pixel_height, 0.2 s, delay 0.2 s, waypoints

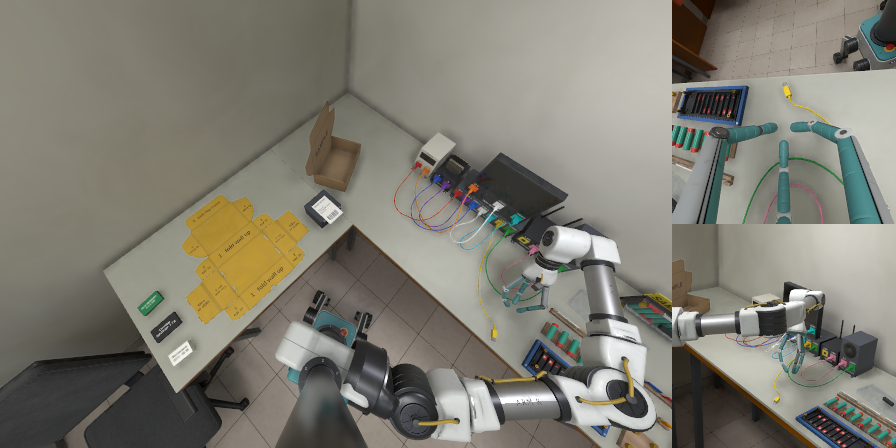R 626 848 30, -3 83 -55, -32 52 80, 23, tips 0 -18 200, 16 9 199, -16 9 200. Base. Camera 933, -1 93 37, 100 1 0

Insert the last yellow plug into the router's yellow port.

R507313062477532487501t500500500i500500500m500500499 B500500500
